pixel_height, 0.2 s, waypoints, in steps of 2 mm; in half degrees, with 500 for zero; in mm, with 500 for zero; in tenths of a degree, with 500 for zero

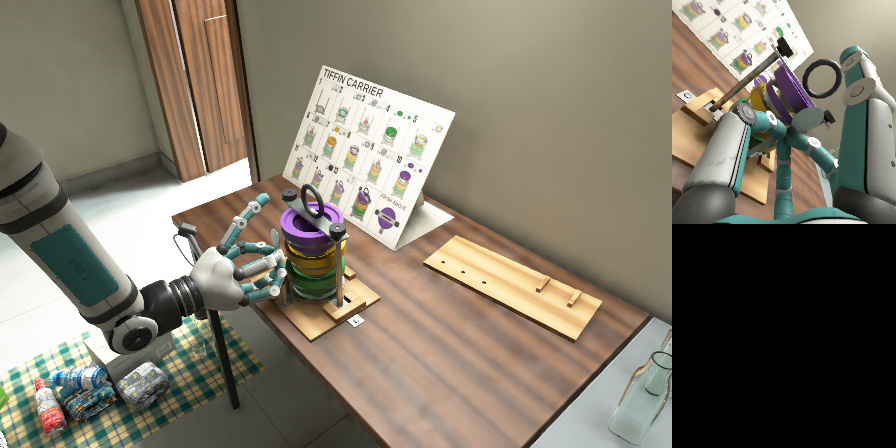R -112 502 633, 80 1 61, 61 1 -80, 6, tips 0 -9 132, 93 -30 143, 7 9 133, -7 9 133, -55 -18 147. Base. Camera 1384, -2 57 82, 100 3 0

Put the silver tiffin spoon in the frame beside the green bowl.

R278259435500500500494t500503498i501500500m499498499r501499499l499500500 B500500500
